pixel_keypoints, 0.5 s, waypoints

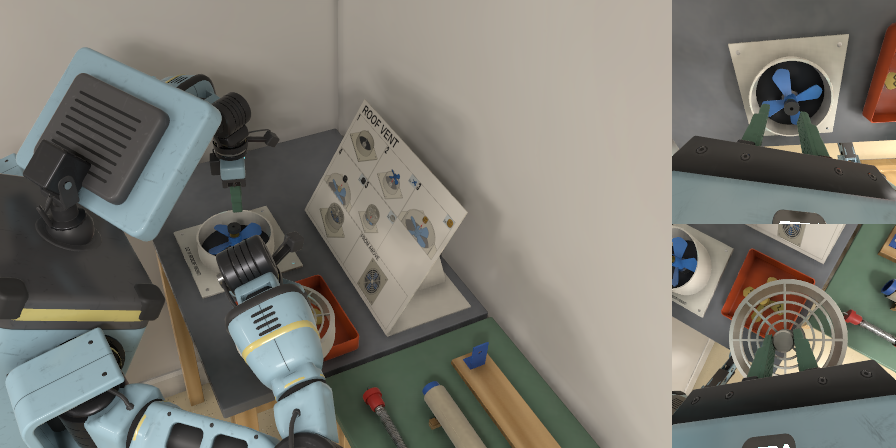R -89 149 1264, 18 43 89, 91 27 -32, 27. L -209 -52 1582, 0 76 65, 13 64 -75, 40. Base. Camera 1118, -1 -76 -65

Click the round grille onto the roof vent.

R407511582414546574433553580 L433325545442406544432385540 B500500500
